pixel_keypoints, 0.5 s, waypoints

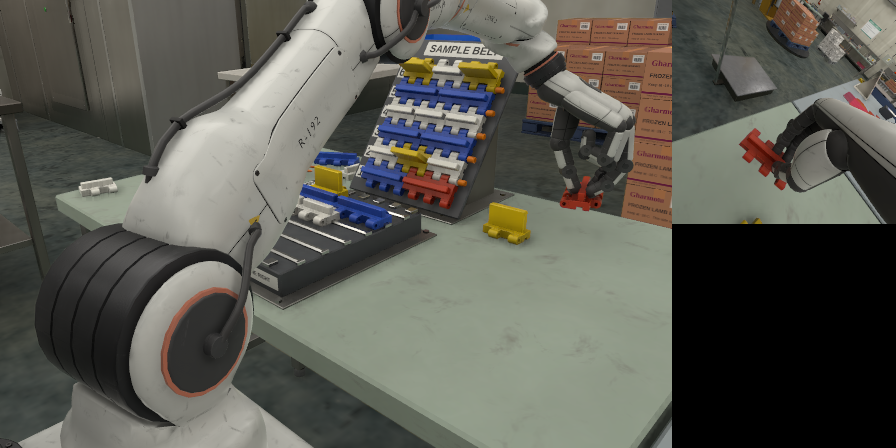R 416 -67 958, 4 93 37, 95 7 -29, 7, tips 21 50 176, 33 80 178, 8 76 177, -14 58 82, -31 58 75. Base. Camera 402, -3 -93 -37

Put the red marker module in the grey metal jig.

R704316457690429455703428462t502515495i498492497m500492496r499502497l500500498 B500500500
